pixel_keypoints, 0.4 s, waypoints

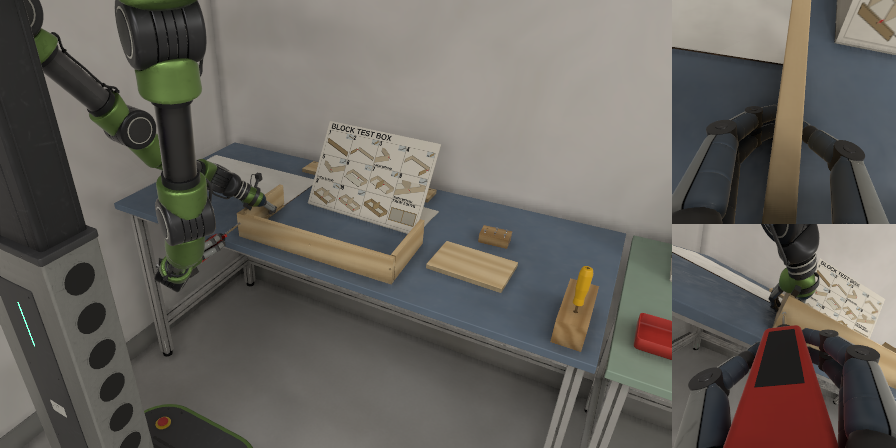R -367 57 1610, 48 -41 77, 75 -27 -61, 35, tips 0 -26 144, 12 26 145, -12 26 146. L -235 -45 1827, 31 36 88, 89 22 -40, 8, tips 0 12 144, 12 -12 146, -12 -13 146. Base. Camera 905, -1 -86 -50

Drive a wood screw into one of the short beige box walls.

R352549505375524502384520508t500540478i500468487m500466487 L411465496430487497426486495t500465476i500531482m500532482 B500500500
